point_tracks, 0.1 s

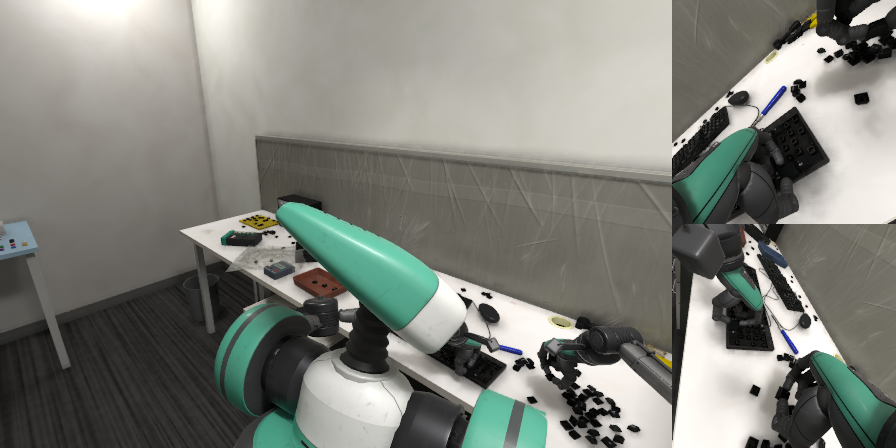R 506 366 814, 2 94 34, -5 -34 94, 3, tips 17 33 107, 18 59 107, 7 44 65, -10 42 58, -22 41 52. L 351 397 943, -2 96 29, -73 18 -66, 10, tips 18 -29 106, 18 -64 107, 7 -44 67, -10 -41 60, -22 -41 54. Base. Camera 702, -1 -94 -33
0: (561.4, 336.5, 0.774)
1: (554.2, 383.0, 0.803)
2: (547.9, 375.4, 0.825)
3: (0.017, 0.033, 0.107)
4: (0.018, 0.059, 0.107)
5: (0.007, 0.044, 0.065)
6: (-0.010, 0.042, 0.058)
7: (-0.022, 0.041, 0.052)
10: (470.7, 331.2, 0.908)
11: (461.9, 372.1, 0.933)
12: (467.3, 367.0, 0.953)
13: (0.018, -0.029, 0.106)
14: (0.018, -0.064, 0.107)
15: (0.007, -0.044, 0.067)
16: (-0.010, -0.041, 0.060)
17: (-0.022, -0.041, 0.054)
base: (0.000, 0.000, 0.000)

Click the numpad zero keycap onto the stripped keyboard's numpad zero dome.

0: (561.4, 336.5, 0.774)
1: (553.7, 382.4, 0.805)
2: (548.3, 375.9, 0.824)
3: (0.017, 0.036, 0.105)
4: (0.018, 0.056, 0.106)
6: (-0.010, 0.043, 0.058)
7: (-0.021, 0.041, 0.053)
10: (470.7, 331.2, 0.908)
11: (462.0, 372.1, 0.933)
12: (467.3, 367.0, 0.952)
14: (0.017, -0.064, 0.107)
15: (0.007, -0.044, 0.073)
16: (-0.010, -0.039, 0.064)
17: (-0.021, -0.039, 0.059)
